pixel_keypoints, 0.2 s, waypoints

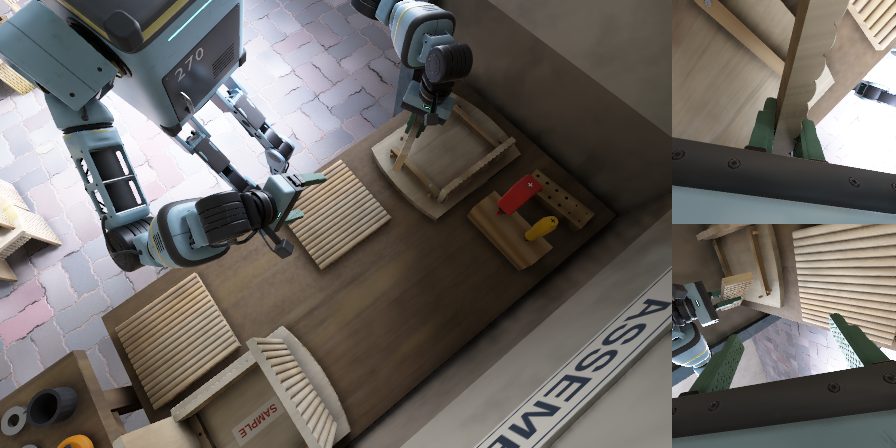R -58 -55 695, 57 -22 79, -49 68 54, 92. L 202 -243 878, -13 40 90, -91 -42 5, 17. Base. Camera 880, -6 -33 -94

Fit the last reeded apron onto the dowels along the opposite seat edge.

R429474500 L600295516582343517588348516
